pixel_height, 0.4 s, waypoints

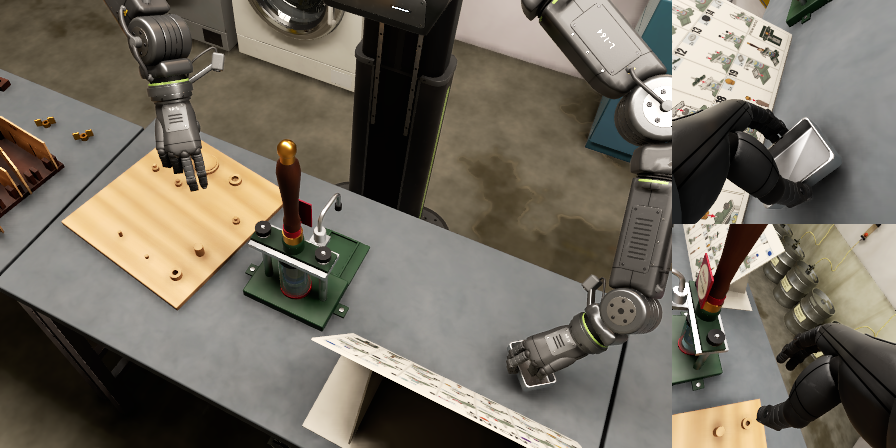R -208 713 626, 0 100 0, 23 0 -97, 49, tips 13 8 105, 20 70 106, 6 70 105, -9 33 56, -18 33 50. L 351 947 405, 0 100 0, 98 0 18, 50, tips 13 -7 105, 20 -70 105, 5 -70 105, -8 -33 51, -17 -33 46. Base. Camera 985, 2 81 59, 100 -2 0

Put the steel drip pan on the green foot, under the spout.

R195168272t500500500i500500500m500500500r500500500l500500500 L482318045500519501486t501482498i499510499m500509498r499500498l500500498
